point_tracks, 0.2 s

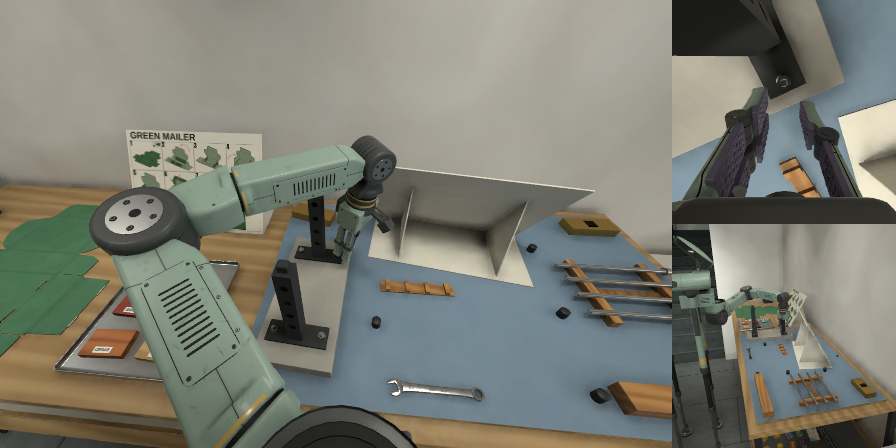R 28 59 639, -16 73 67, 58 -48 66, 30. Base. Camera 557, 0 -75 -66
0: (356.4, 210.1, 0.559)
1: (340.6, 252.1, 0.623)
2: (351.5, 241.3, 0.655)
base: (0.000, 0.000, 0.000)

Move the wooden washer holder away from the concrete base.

0: (364.2, 211.3, 0.543)
1: (349.4, 257.1, 0.602)
2: (360.4, 240.8, 0.645)
